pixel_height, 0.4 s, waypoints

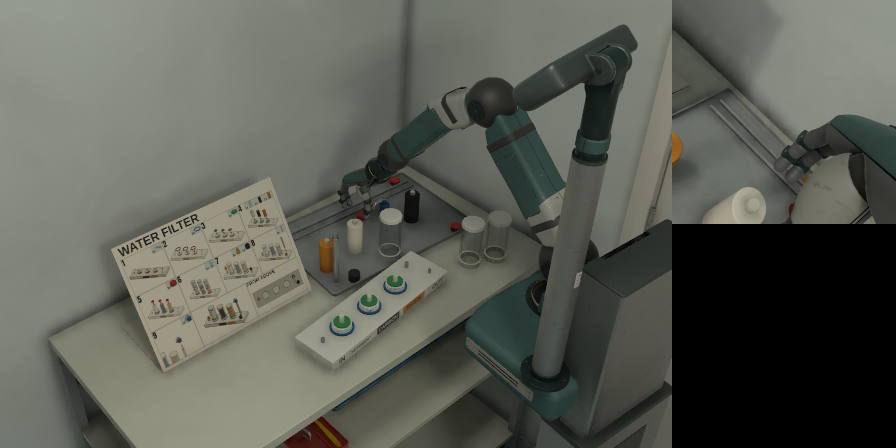R 38 1243 1690, 1 100 -1, -65 1 76, 56, tips 15 11 124, 24 82 126, 6 82 126. Base. Camera 1378, -1 61 79, 100 1 0

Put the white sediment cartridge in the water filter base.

R354211124500500500498t500501500i500498500m500499499
